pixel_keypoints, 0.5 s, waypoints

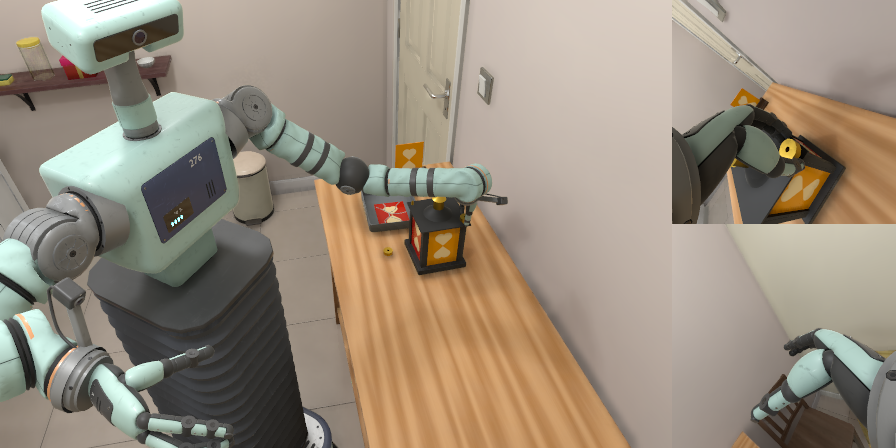R -122 166 483, 91 -6 40, 36 57 -74, 81, tips 13 -10 103, 18 89 104, 3 90 105. L 347 -19 1301, 8 78 63, -11 63 -77, 34, tips 13 -16 105, 20 -62 105, 5 -63 105. Base. Camera 1008, -6 -77 -63

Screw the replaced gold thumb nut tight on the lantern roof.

R242786500369690500386815500 L632434498631497502624482497t500500500m500501500 B500500500
